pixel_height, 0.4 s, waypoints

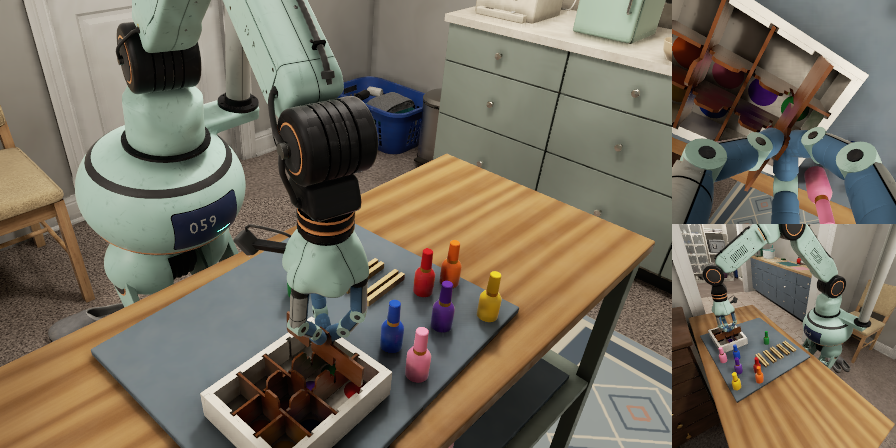R -7 476 489, -1 100 4, 68 -2 73, 0, tips 0 -8 146, 5 4 145, -5 4 145. Base. Camera 586, 1 55 83, 100 -1 0

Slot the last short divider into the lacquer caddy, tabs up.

R322350074495501496543t500530478i466479464m534479464 B500500500
